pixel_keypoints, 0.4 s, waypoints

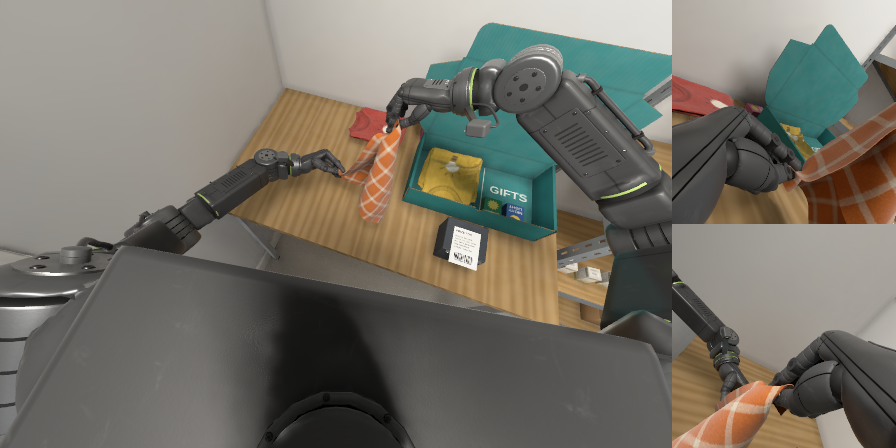R 111 -191 440, -36 31 88, -77 -63 -9, 0, tips 11 37 104, 19 41 105, 5 42 106, -10 38 102, -23 40 92. L 14 -149 633, 85 53 -1, -50 80 -32, 0, tips 10 -39 103, 19 -41 105, 1 -43 107, -11 -38 102, -23 -40 92. Base. Camera 1489, 0 -40 -91

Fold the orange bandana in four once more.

R607289505562369507555357508t505522489i496486493m499491495r500500500l500500500 L469364469494418480500411478t506479489i497512494m503511494r500500500l500500500 B500500500
